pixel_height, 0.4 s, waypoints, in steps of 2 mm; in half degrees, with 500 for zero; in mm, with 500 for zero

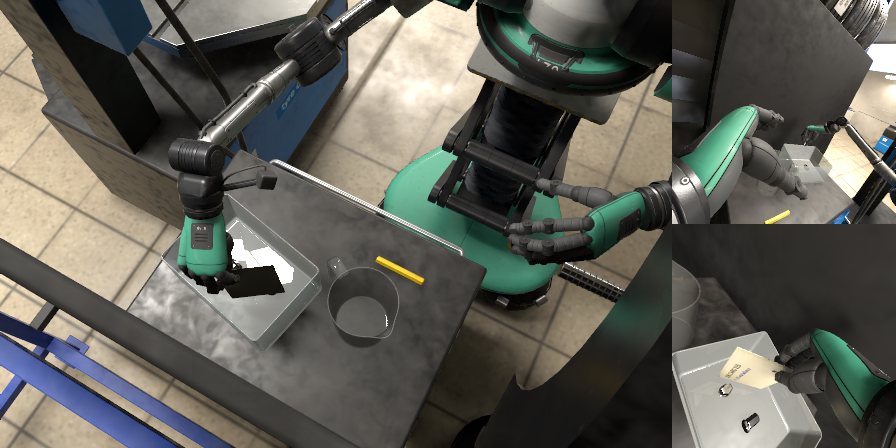R -203 920 302, 5 100 -6, -8 -6 -100, 0, tips 15 42 125, 27 50 124, 4 54 125, -12 45 120, -27 51 109. L 250 729 332, -84 39 37, 51 36 78, 96, tips 15 12 123, 21 -106 124, 4 -106 125, -13 -107 122, -28 -104 102. Camera 1826, -2 92 39, 100 3 0

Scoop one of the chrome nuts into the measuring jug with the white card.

R245254458476539509500t507537480i492481490m501486493r500499499l500501500 L532206548
